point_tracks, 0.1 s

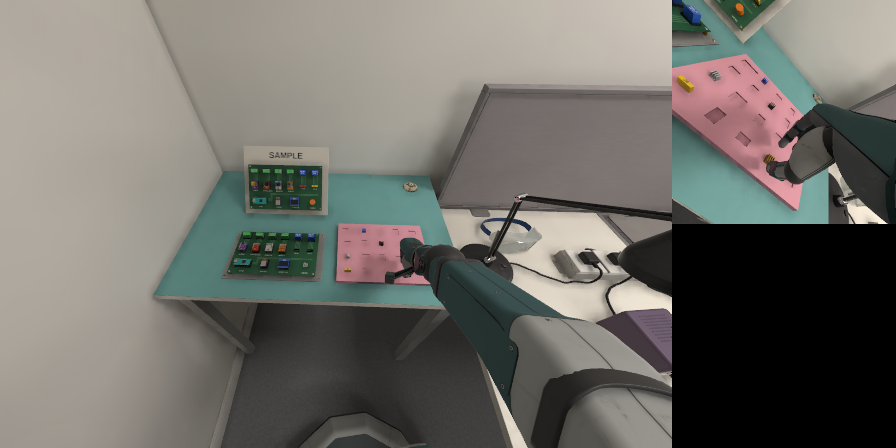R 188 117 641, 6 63 77, 3 -77 63, 15, tips 15 26 124, 15 68 125, 6 44 74. Base. Head 83 49. Camera 605, 0 -65 -76
0: (412.1, 240.4, 0.549)
1: (404.5, 271.4, 0.630)
2: (402.6, 260.2, 0.652)
3: (0.015, 0.026, 0.124)
4: (0.015, 0.068, 0.125)
5: (0.006, 0.044, 0.074)
base: (0.000, 0.000, 0.000)
head: (1.456, 0.861)

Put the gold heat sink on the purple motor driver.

0: (412.5, 241.0, 0.550)
1: (404.7, 271.1, 0.633)
2: (403.0, 261.2, 0.652)
3: (0.015, 0.029, 0.124)
4: (0.016, 0.064, 0.125)
5: (0.006, 0.044, 0.073)
head: (1.458, 0.862)
